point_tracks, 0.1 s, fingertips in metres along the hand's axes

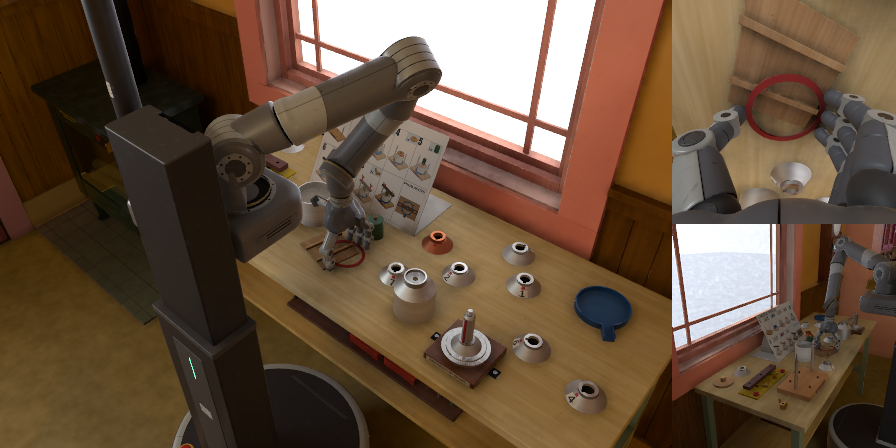R 24 74 1767, 5 76 65, 63 -53 57, 103, tips 0 -63 176, 30 61 178, 0 63 178, -30 59 178. Base. Camera 1219, -5 -76 -64
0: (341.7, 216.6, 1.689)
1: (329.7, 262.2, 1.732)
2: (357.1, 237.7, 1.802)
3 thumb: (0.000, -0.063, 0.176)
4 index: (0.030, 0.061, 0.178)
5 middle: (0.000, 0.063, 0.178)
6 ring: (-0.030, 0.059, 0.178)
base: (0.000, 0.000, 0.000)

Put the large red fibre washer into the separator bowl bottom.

0: (341.7, 216.7, 1.689)
1: (331.8, 260.4, 1.737)
2: (355.2, 239.6, 1.797)
3 thumb: (0.000, -0.057, 0.176)
4 index: (0.030, 0.055, 0.178)
5 middle: (0.000, 0.057, 0.178)
6 ring: (-0.030, 0.057, 0.178)
